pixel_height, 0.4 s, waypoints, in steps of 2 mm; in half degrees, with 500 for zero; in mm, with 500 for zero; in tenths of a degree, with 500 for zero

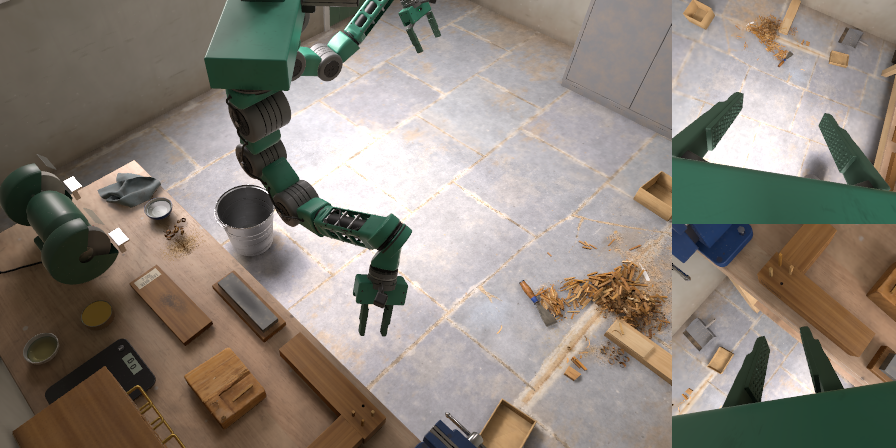R 69 1120 598, -14 85 -51, -98 -21 -7, 41. L 312 1065 1714, 46 82 -33, -63 5 -77, 104. Base. Camera 2147, -1 77 64, 100 1 0

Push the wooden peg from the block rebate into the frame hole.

R308361499480553494500 L427040541 B500500500
